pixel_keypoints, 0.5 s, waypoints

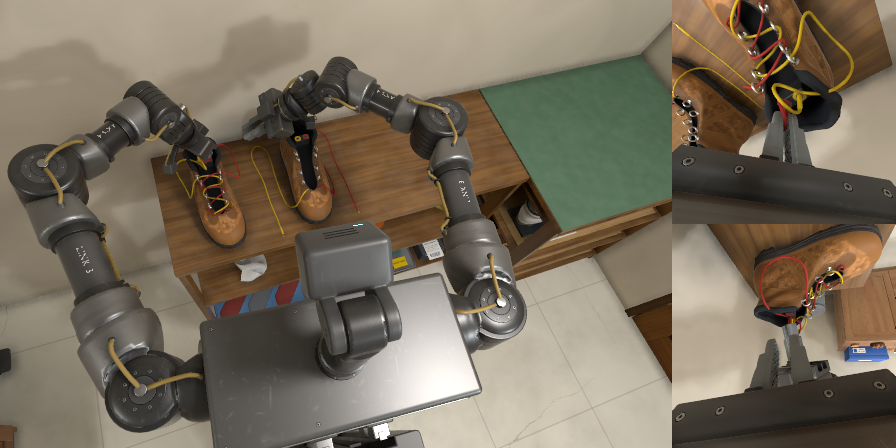R -217 -229 1102, -79 31 53, 24 95 -19, 14. L -335 -185 1141, 9 15 99, -83 -54 15, 4. Base. Camera 1196, 10 -42 -90

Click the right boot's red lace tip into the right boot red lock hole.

R447329501411352501414371501 L351370503367391502373395503 B500500500
